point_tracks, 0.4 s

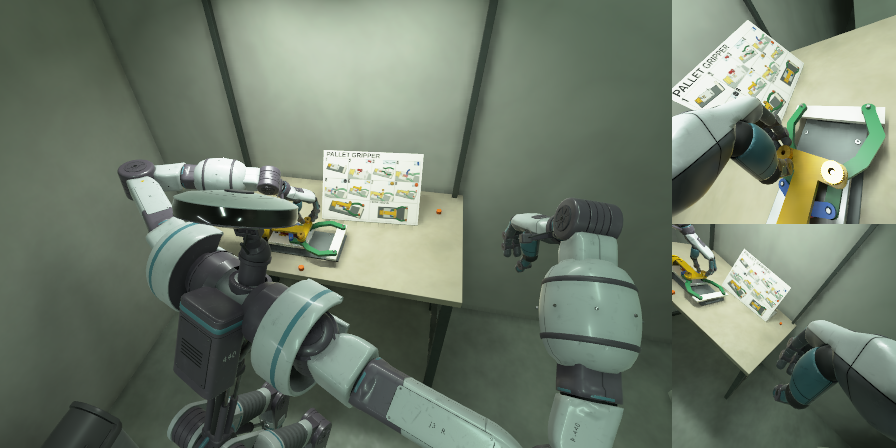R 447 84 901, 5 74 67, -1 -67 74, 28, tips 22 33 153, 34 82 155, 9 82 154. L -118 -23 1484, 5 74 67, -87 37 -34, 21, tips 21 -37 153, 33 -78 154, 9 -79 154. Base. Camera 1075, -6 -74 -67
0: (530.7, 220.7, 0.820)
1: (519.6, 264.2, 0.883)
2: (512.3, 249.7, 0.918)
3: (0.022, 0.033, 0.153)
4: (0.034, 0.082, 0.155)
5: (0.009, 0.082, 0.154)
10: (302.8, 194.0, 1.404)
11: (301.6, 219.3, 1.477)
12: (310.6, 215.6, 1.491)
13: (0.021, -0.037, 0.153)
14: (0.033, -0.078, 0.154)
15: (0.009, -0.079, 0.154)
base: (0.000, 0.000, 0.000)

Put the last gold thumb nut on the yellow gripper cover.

0: (530.7, 220.7, 0.820)
1: (519.6, 264.3, 0.883)
2: (512.2, 249.6, 0.919)
10: (302.8, 194.5, 1.404)
11: (303.3, 219.0, 1.481)
12: (309.2, 216.8, 1.489)
13: (0.022, -0.050, 0.149)
14: (0.033, -0.073, 0.152)
15: (0.008, -0.072, 0.151)
